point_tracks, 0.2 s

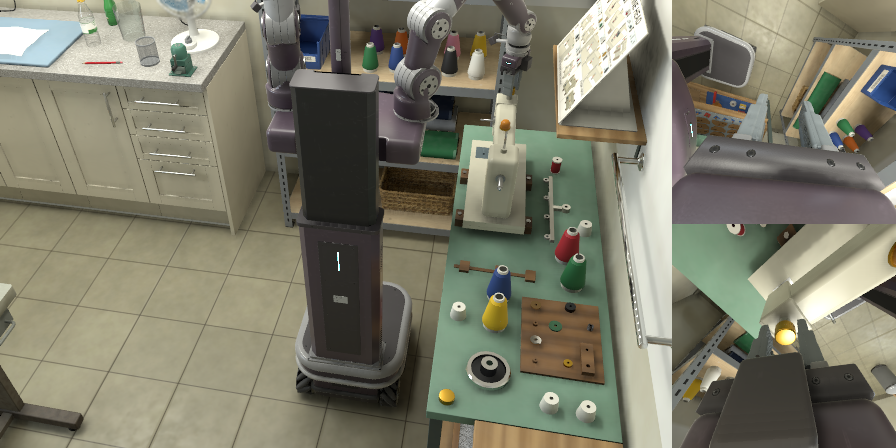R 541 -419 2078, 4 74 67, -62 55 -57, 37. L -152 -586 2137, 3 64 77, -1 -77 64, 44. Base. Camera 1418, -4 -74 -67
0: (515.7, 51.8, 1.997)
1: (514.5, 83.3, 2.094)
2: (505.9, 91.3, 2.062)
10: (283.6, 4.9, 2.045)
11: (287.3, 32.5, 2.158)
12: (286.7, 44.5, 2.117)
base: (0.000, 0.000, 0.000)

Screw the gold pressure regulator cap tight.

0: (515.6, 51.8, 1.997)
1: (510.5, 82.6, 2.098)
2: (509.8, 92.0, 2.057)
10: (283.6, 4.9, 2.045)
11: (287.4, 32.5, 2.158)
12: (286.7, 44.5, 2.117)
